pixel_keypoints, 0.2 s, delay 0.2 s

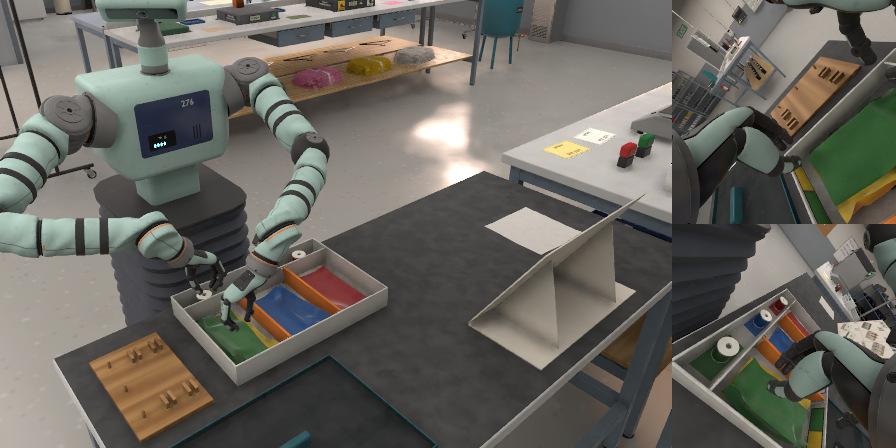R -284 138 1244, 1 87 49, 78 -31 54, 18, tips 12 24 104, 18 54 105, 3 55 105. L -193 195 1146, 1 87 50, 77 -32 55, 18, tips 13 -24 104, 18 -54 106, 3 -54 105. Base. Camera 856, 0 -87 -50

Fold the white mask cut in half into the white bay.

R364522500362597498379586501t500500500i501499500m500500500 L398568499412635499396647499t500500500i500500500m500499501 B500500500
